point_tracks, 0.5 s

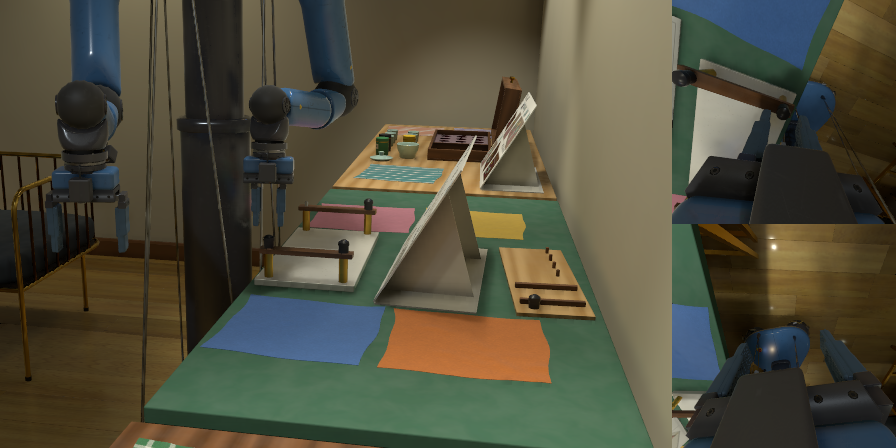R -397 31 1317, -2 97 26, -100 0 -5, 94. L -132 -9 1599, -2 99 16, -100 -2 -1, 36. Base. Camera 1338, 2 -97 -26
0: (84.6, 169.3, 1.287)
1: (124.9, 242.3, 1.320)
2: (53.5, 242.1, 1.315)
10: (268.1, 157.4, 1.580)
11: (253.2, 218.2, 1.598)
12: (281.8, 218.8, 1.599)
base: (0.000, 0.000, 0.000)

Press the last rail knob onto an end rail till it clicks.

0: (84.7, 169.2, 1.286)
1: (125.0, 242.2, 1.320)
2: (53.6, 242.0, 1.315)
10: (277.7, 151.7, 1.569)
11: (264.0, 213.5, 1.587)
12: (292.9, 213.4, 1.587)
